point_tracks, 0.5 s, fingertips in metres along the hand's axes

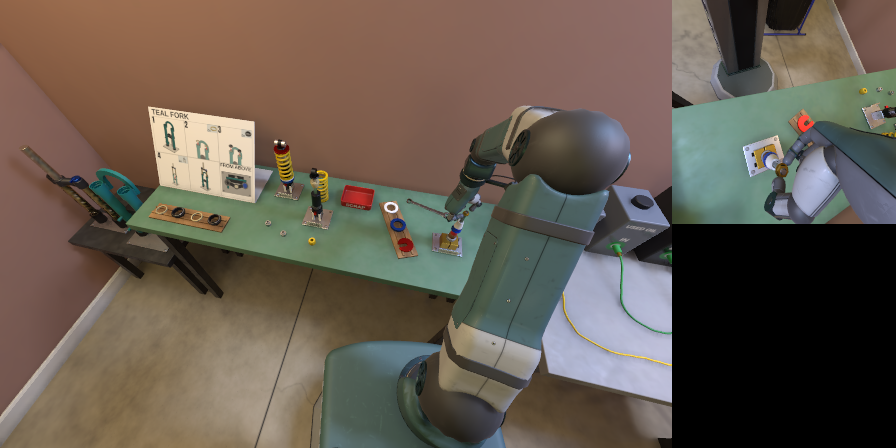R 391 -31 807, 57 34 75, -76 55 34, 11, tips 17 28 107, 18 63 107, 6 45 63. Base. Camera 798, 0 -60 -80
0: (455.5, 196.1, 0.718)
1: (469.9, 209.6, 0.802)
2: (460.3, 215.5, 0.813)
3 thumb: (0.017, 0.028, 0.107)
4 index: (0.018, 0.063, 0.107)
5 middle: (0.006, 0.045, 0.063)
base: (0.000, 0.000, 0.000)

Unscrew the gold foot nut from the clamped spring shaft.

0: (456.7, 178.5, 0.759)
1: (471.2, 214.7, 0.791)
2: (461.6, 213.9, 0.816)
3 thumb: (0.017, 0.029, 0.107)
4 index: (0.017, 0.063, 0.107)
5 middle: (0.006, 0.044, 0.071)
